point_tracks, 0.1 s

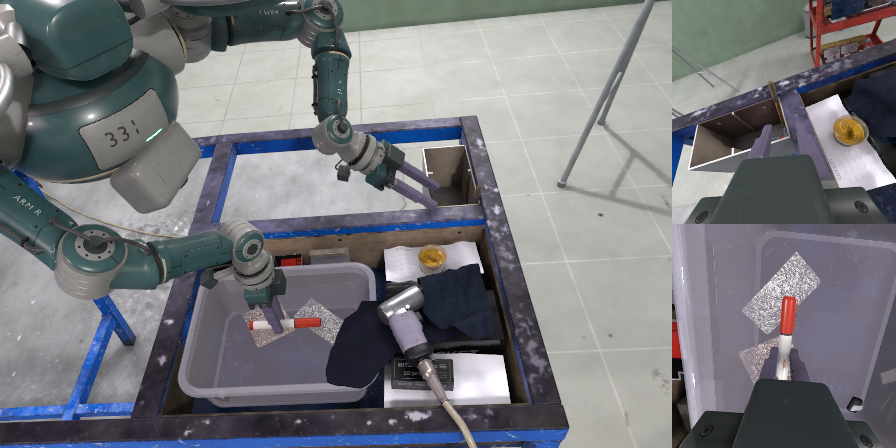R -108 184 1004, 18 69 70, -2 71 -70, 16. L 181 -57 1022, 82 43 37, -18 81 -55, 34. Camera 850, -11 -70 -70
0: (259.2, 281.5, 0.920)
1: (278.2, 313.2, 1.017)
2: (276.4, 329.2, 0.991)
10: (380.4, 163.4, 0.977)
11: (428.9, 204.5, 1.007)
12: (431.2, 182.5, 1.037)

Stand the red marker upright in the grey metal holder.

0: (254.8, 266.2, 0.892)
1: (274.5, 301.7, 0.986)
2: (272.9, 315.0, 0.966)
10: (374.5, 152.7, 0.953)
11: (422.4, 197.5, 0.984)
12: (425.2, 175.8, 1.015)
